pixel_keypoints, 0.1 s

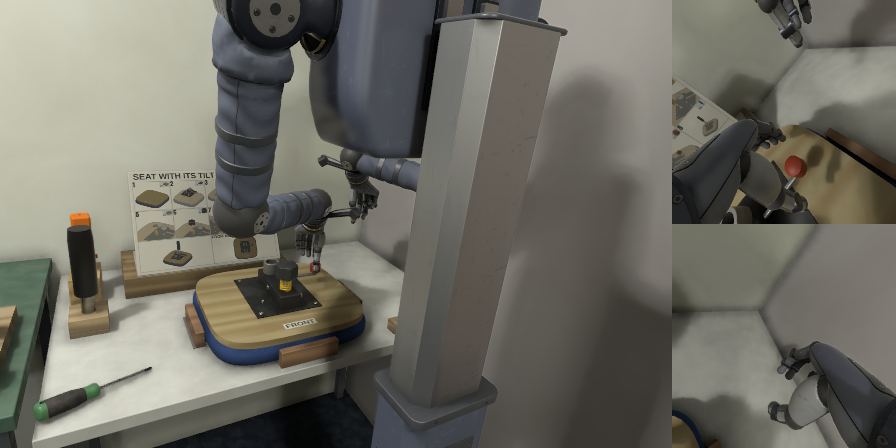R 65 -22 1259, -8 95 31, 45 -24 86, 41, tips 15 19 124, 24 75 125, 6 75 125, -10 40 66, -22 39 59. L -61 101 1158, -8 94 32, 13 33 -94, 84, tips 15 4 124, 21 -94 126, 4 -98 125, -12 -98 121, -28 -98 106. Base. Camera 589, 8 -95 -31

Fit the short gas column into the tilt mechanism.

R524430500517490503523484497t500501500m500500500r500500499l500500500 L469486495468558499465537492t500495500i500502500m500506500r500506500l501505502 B500500500
